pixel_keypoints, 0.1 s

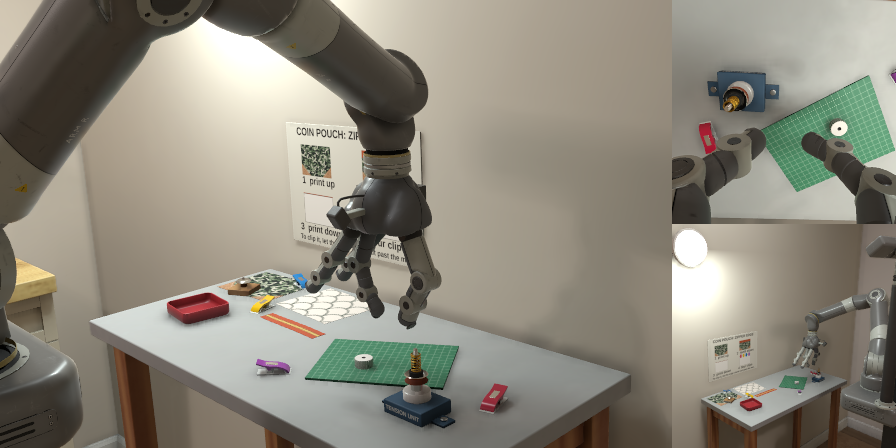R 72 107 1059, 4 97 24, -67 -15 73, 32, tips 0 -29 176, 30 122 160, 0 27 178, -30 124 157. Base. Camera 476, -6 -97 -23

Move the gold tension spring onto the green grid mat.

R568498458587644458554627463t500500500i500503497m500500500r500500501 B500500500
